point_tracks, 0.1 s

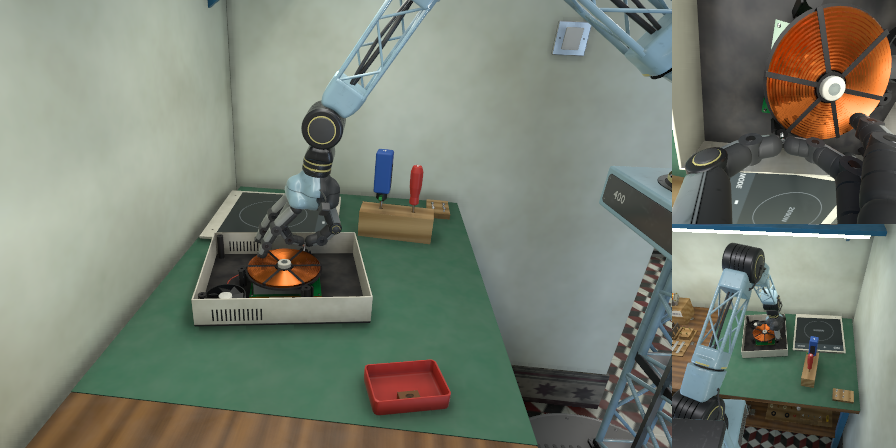R -72 44 1045, -18 86 47, -96 -4 -29, 1, tips 0 -14 158, 30 94 176, 0 10 160, -30 95 176. Base. Camera 557, 4 -90 -43
0: (311.0, 194.8, 0.988)
1: (307.3, 242.7, 1.048)
2: (298.1, 242.5, 1.042)
3: (0.000, -0.014, 0.158)
4: (0.030, 0.094, 0.176)
5: (0.000, 0.010, 0.160)
6: (-0.030, 0.095, 0.176)
base: (0.000, 0.000, 0.000)

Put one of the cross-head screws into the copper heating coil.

0: (310.9, 195.7, 0.989)
1: (307.0, 243.6, 1.049)
2: (298.3, 243.3, 1.043)
3: (0.000, -0.007, 0.153)
5: (0.000, -0.001, 0.154)
6: (-0.030, 0.095, 0.177)
